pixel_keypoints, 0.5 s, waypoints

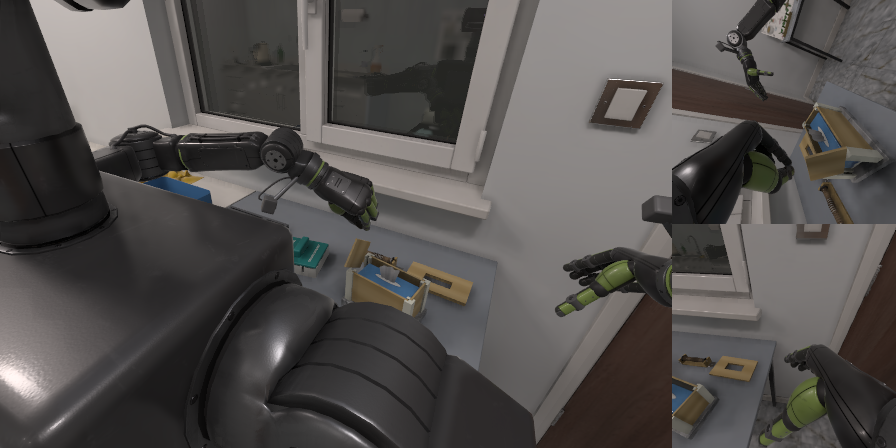R 367 100 504, -47 50 73, 62 -40 68, 96, tips 15 -12 123, 21 106 124, 4 106 125, -13 107 122, -28 104 102. L 57 2 665, 40 52 75, -80 -20 56, 0, tips 15 -40 124, 17 -52 125, 6 -44 70, -10 -41 63, -22 -40 57. Base. Camera 541, 3 -85 -52

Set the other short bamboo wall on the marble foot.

R822545500t500500500i500500500r500500500 L476494430507511454517517447t500507501i499490500m500500504r500501503l501501503
